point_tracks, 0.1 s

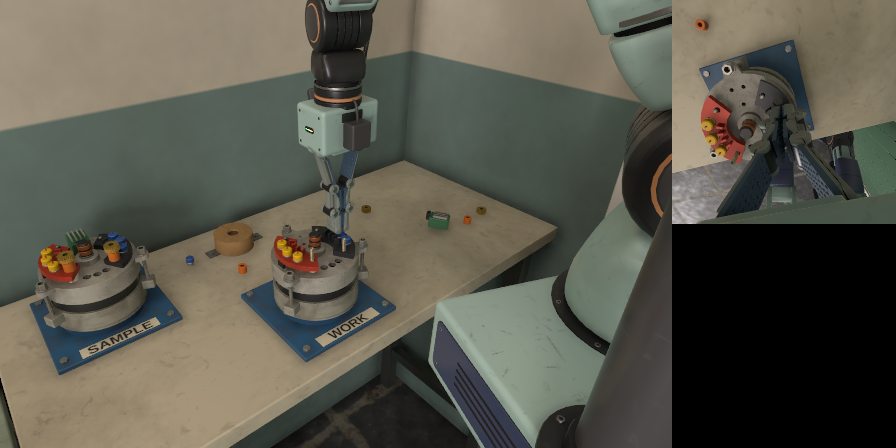R 3 -8 742, 0 86 52, 78 -32 53, 1. Base. Camera 513, 0 -86 -52
0: (336.9, 143.5, 0.680)
1: (331.5, 219.9, 0.737)
2: (342.0, 215.6, 0.748)
base: (0.000, 0.000, 0.000)

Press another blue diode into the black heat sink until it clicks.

0: (336.7, 146.8, 0.683)
1: (331.6, 222.7, 0.739)
2: (341.8, 218.5, 0.750)
